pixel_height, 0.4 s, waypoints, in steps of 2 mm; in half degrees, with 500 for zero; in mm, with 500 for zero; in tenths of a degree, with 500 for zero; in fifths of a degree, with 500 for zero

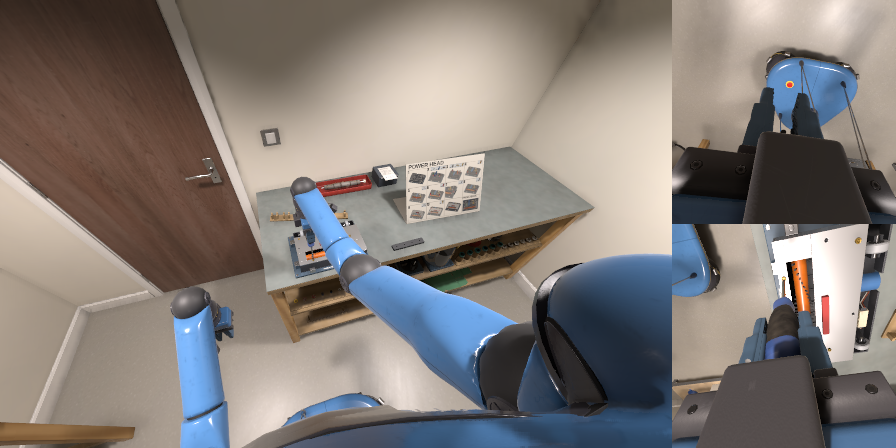R -96 702 553, 0 100 0, -29 0 96, 30. L -331 762 227, 0 100 0, 96 0 27, 22. Base. Head -16 49. Camera 1766, 0 76 65, 100 0 0

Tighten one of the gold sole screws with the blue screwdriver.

R309236528500446500470 L224333502
